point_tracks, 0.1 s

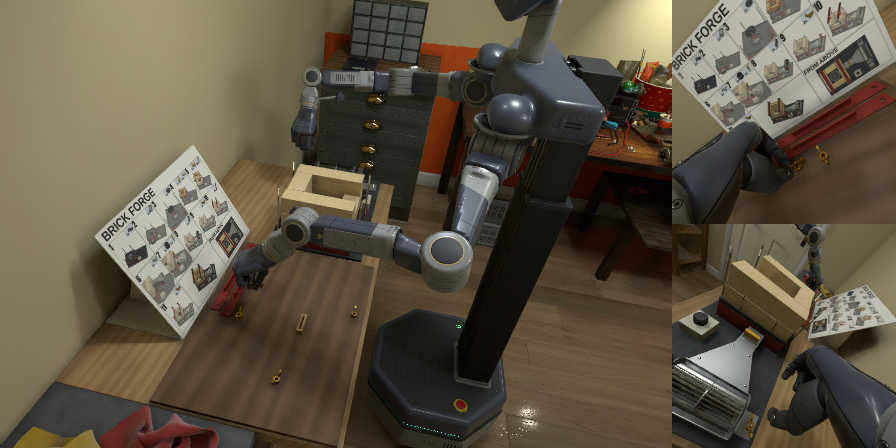R -91 -246 1503, -2 81 58, -20 57 -80, 29, tips 15 17 124, 15 77 126, 6 44 74, -10 41 66, -21 39 60. L -199 147 1061, -8 80 59, 99 13 -5, 0, tips 15 -41 124, 16 -55 126, 6 -44 68, -10 -41 60, -21 -40 55. Base. Camera 832, 8 -80 -59
0: (307.7, 117.0, 1.433)
1: (309.9, 147.5, 1.523)
2: (306.3, 153.8, 1.484)
3: (0.015, 0.017, 0.124)
4: (0.015, 0.077, 0.126)
5: (0.006, 0.044, 0.074)
6: (-0.010, 0.041, 0.066)
7: (-0.021, 0.039, 0.060)
10: (250.2, 245.6, 0.990)
11: (256.1, 284.7, 1.061)
12: (247.9, 283.5, 1.062)
13: (0.015, -0.041, 0.124)
14: (0.016, -0.055, 0.126)
15: (0.006, -0.044, 0.068)
16: (-0.010, -0.041, 0.060)
17: (-0.021, -0.040, 0.055)
base: (0.000, 0.000, 0.000)

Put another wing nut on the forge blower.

0: (307.7, 116.9, 1.433)
1: (310.0, 147.5, 1.523)
2: (306.4, 153.7, 1.484)
3: (0.014, 0.017, 0.124)
5: (0.007, 0.044, 0.074)
7: (-0.021, 0.039, 0.059)
10: (250.5, 225.8, 0.961)
11: (256.5, 267.4, 1.032)
12: (248.2, 266.1, 1.033)
13: (0.016, -0.048, 0.122)
14: (0.017, -0.047, 0.124)
15: (0.006, -0.044, 0.066)
16: (-0.010, -0.041, 0.059)
17: (-0.021, -0.041, 0.053)
